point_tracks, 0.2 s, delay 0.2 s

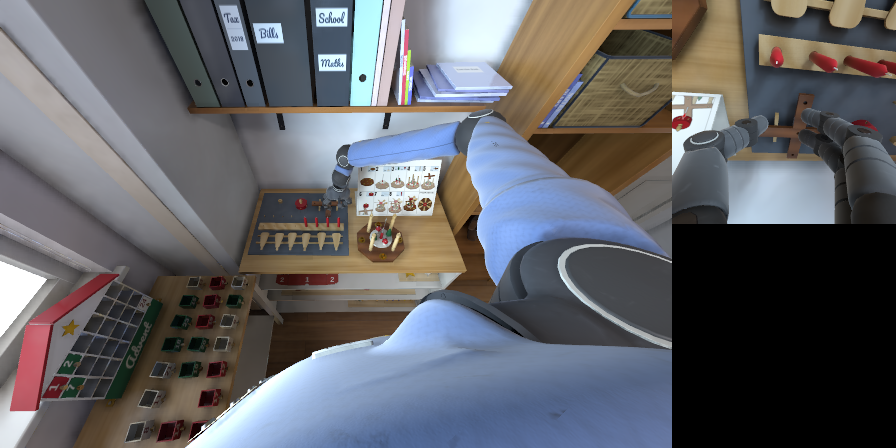R 1 -98 1165, -8 37 93, -100 -1 -8, 42, tips 0 -33 177, 15 32 178, -15 31 178. Base. Head -23 53. Camera 980, 0 -60 -80
0: (337.1, 192.8, 1.054)
1: (341.0, 204.3, 1.167)
2: (329.2, 204.1, 1.162)
3: (0.000, -0.033, 0.177)
4: (0.015, 0.032, 0.178)
5: (-0.015, 0.031, 0.178)
base: (0.000, 0.000, 0.000)
head: (-0.403, 0.926)

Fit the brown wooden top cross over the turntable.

0: (329.9, 179.7, 1.134)
1: (335.2, 193.1, 1.242)
2: (324.1, 193.2, 1.240)
head: (-0.401, 0.925)
